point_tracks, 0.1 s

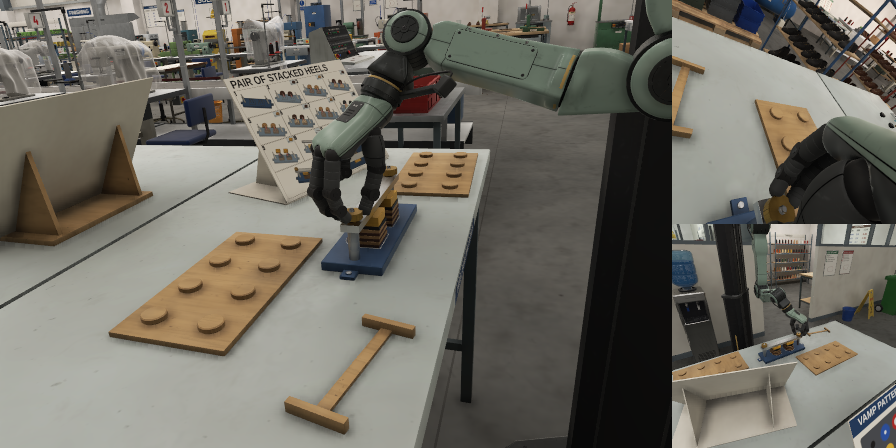R 26 -24 766, 7 93 37, -88 23 -40, 22, tips 18 36 148, 31 76 149, 8 78 150, -13 49 73. Base. Camera 368, -7 -92 -38
0: (347.2, 128.5, 0.721)
1: (364.2, 204.1, 0.774)
2: (340.2, 210.2, 0.757)
3: (0.018, 0.036, 0.148)
4: (0.031, 0.076, 0.149)
5: (0.008, 0.078, 0.150)
6: (-0.013, 0.049, 0.073)
base: (0.000, 0.000, 0.000)

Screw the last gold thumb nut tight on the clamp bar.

0: (346.9, 127.8, 0.722)
1: (360.0, 204.6, 0.771)
2: (344.0, 208.1, 0.762)
3: (0.023, 0.066, 0.137)
4: (0.029, 0.063, 0.145)
5: (0.008, 0.061, 0.143)
6: (-0.013, 0.050, 0.070)
